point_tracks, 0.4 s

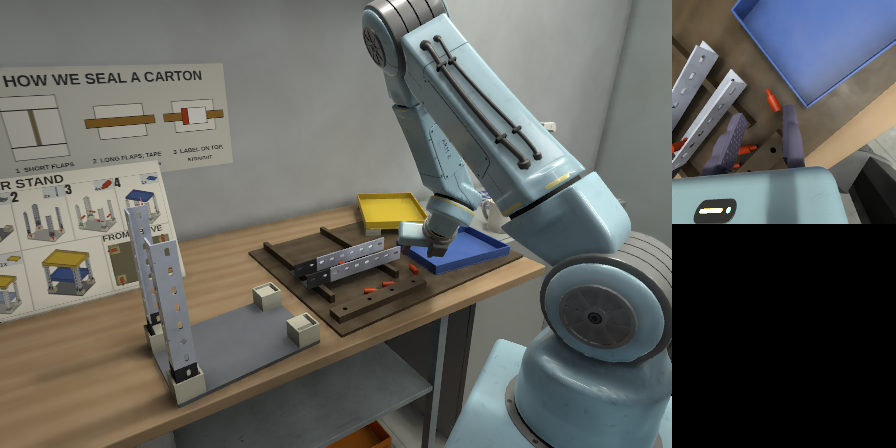R 205 62 927, -5 52 85, 99 10 0, 44. Base. Camera 480, -1 -93 -38
0: (441.6, 222.8, 0.825)
1: (412.7, 249.6, 0.927)
2: (441.2, 252.4, 0.927)
base: (0.000, 0.000, 0.000)

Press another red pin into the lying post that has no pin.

0: (446.2, 230.1, 0.821)
1: (410.7, 250.2, 0.924)
2: (437.4, 248.4, 0.936)
